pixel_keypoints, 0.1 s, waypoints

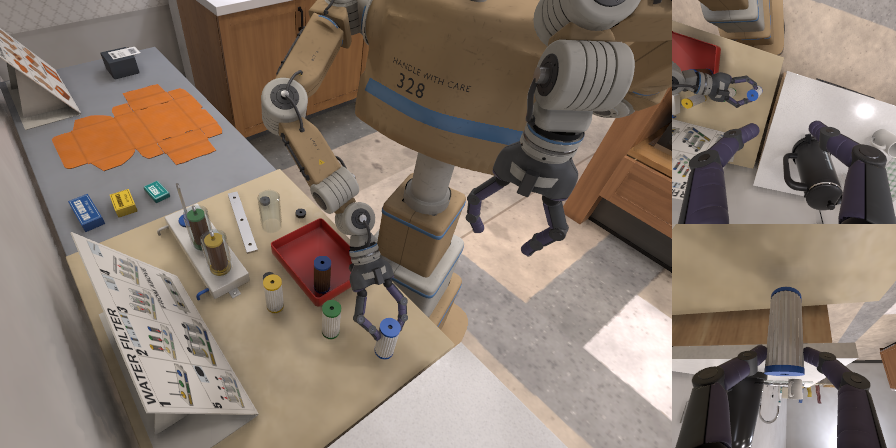R 104 215 859, 29 95 8, 90 -30 33, 34, tips 0 -25 145, 0 26 146. L 234 16 585, -3 69 72, 83 43 -37, 54, tips 0 35 146, 0 -35 147. Base. Camera 888, 4 -69 -72

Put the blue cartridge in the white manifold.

R533559479541649481558637476t500521492i500469487 L698414501694534499640498501t500500500i500499500 B500500500
